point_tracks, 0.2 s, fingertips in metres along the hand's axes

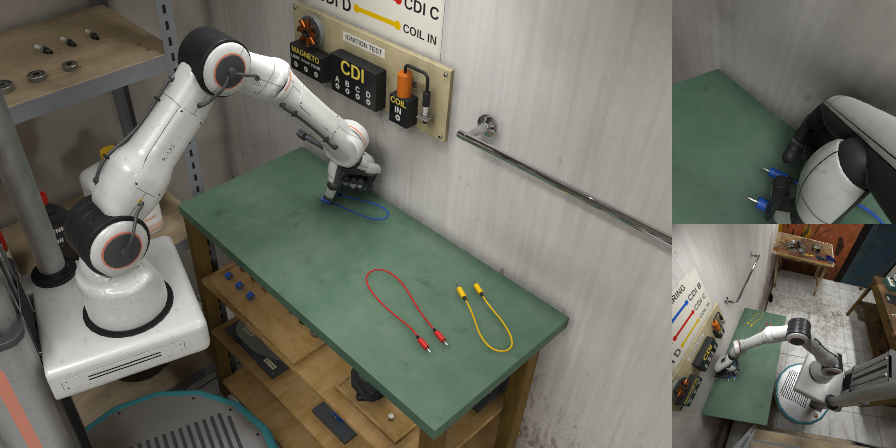R 1 -81 1757, -27 69 68, 49 -51 71, 9, tips 24 45 154, 25 89 156, 9 61 105, -14 57 94, -30 55 85. Base. Camera 1049, -2 -78 -63
0: (348.3, 157.4, 1.676)
1: (332.8, 194.7, 1.746)
2: (338.2, 189.4, 1.767)
3 thumb: (0.024, 0.045, 0.154)
4 index: (0.025, 0.089, 0.156)
5 middle: (0.009, 0.061, 0.105)
6 ring: (-0.014, 0.057, 0.094)
7 little: (-0.030, 0.055, 0.085)
base: (0.000, 0.000, 0.000)

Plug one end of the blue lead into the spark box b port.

0: (348.3, 157.5, 1.676)
1: (333.3, 194.2, 1.749)
2: (337.6, 190.0, 1.765)
3 thumb: (0.024, 0.050, 0.154)
4 index: (0.026, 0.084, 0.156)
7 little: (-0.030, 0.056, 0.084)
